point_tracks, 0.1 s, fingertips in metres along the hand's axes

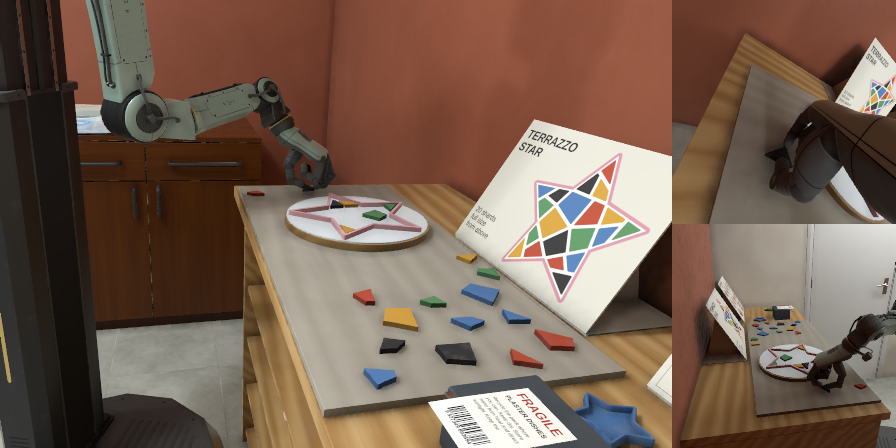R -70 -89 1373, -7 94 34, 99 11 -10, 11, tips 22 35 128, 24 76 130, 8 53 82, -13 48 73. Base. Camera 409, 7 -94 -34
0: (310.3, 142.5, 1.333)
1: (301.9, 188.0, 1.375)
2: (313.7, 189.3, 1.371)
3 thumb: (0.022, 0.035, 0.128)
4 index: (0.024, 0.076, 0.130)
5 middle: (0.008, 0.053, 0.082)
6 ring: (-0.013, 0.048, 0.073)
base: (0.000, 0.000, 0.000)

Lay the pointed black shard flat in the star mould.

0: (314.1, 135.6, 1.317)
1: (307.5, 182.1, 1.358)
2: (315.3, 182.8, 1.357)
3 thumb: (0.023, 0.038, 0.127)
4 index: (0.024, 0.072, 0.129)
5 middle: (0.008, 0.053, 0.078)
6 ring: (-0.013, 0.049, 0.070)
